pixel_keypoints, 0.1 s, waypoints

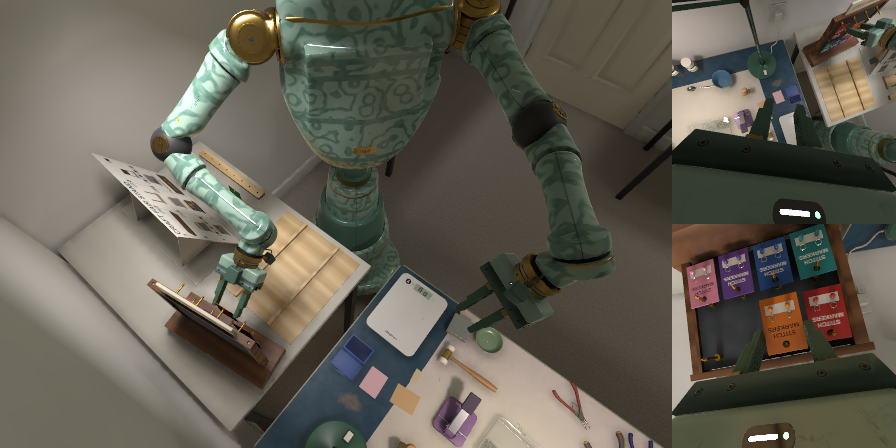R -268 204 968, -40 90 17, 86 43 -26, 55. L 234 161 684, -55 58 60, -35 -81 47, 30. Base. Camera 1156, 0 -50 -87

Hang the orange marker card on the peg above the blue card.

R407560499380615497400634500 L690584501625617500639656500 B500500501
